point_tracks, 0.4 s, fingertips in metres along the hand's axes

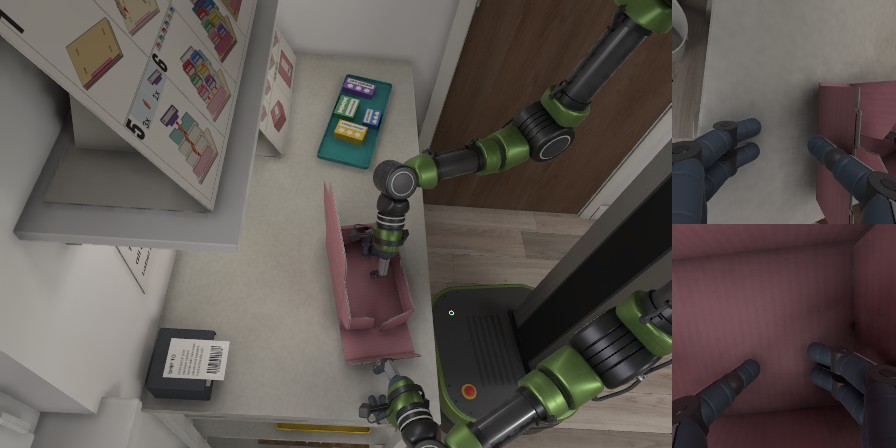R 85 89 1153, -21 54 82, -14 -84 52, 40, tips 0 -29 146, 12 28 146, -12 29 146. L 85 322 976, -30 4 95, 1 -100 5, 40, tips 0 29 146, 12 -28 147, -12 -28 146. Base. Camera 1823, 7 -55 -83
0: (386.0, 234.3, 1.055)
1: (373.5, 272.4, 1.137)
2: (368.9, 249.8, 1.169)
3 thumb: (0.000, -0.029, 0.146)
4 index: (0.012, 0.028, 0.146)
5 middle: (-0.012, 0.029, 0.146)
10: (403.9, 403.1, 0.862)
11: (377.7, 369.5, 0.977)
12: (377.7, 399.9, 0.975)
13 thumb: (0.000, 0.029, 0.146)
14 index: (0.012, -0.028, 0.147)
15 middle: (-0.012, -0.028, 0.146)
base: (0.000, 0.000, 0.000)

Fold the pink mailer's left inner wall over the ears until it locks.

0: (385.3, 237.2, 1.068)
1: (373.3, 276.8, 1.147)
2: (367.9, 250.2, 1.184)
3 thumb: (0.000, -0.036, 0.147)
4 index: (0.012, 0.027, 0.146)
5 middle: (-0.012, 0.037, 0.149)
10: (402.8, 375.7, 0.884)
11: (373.6, 339.9, 0.993)
12: (370.2, 369.2, 0.995)
15 middle: (-0.012, -0.027, 0.146)
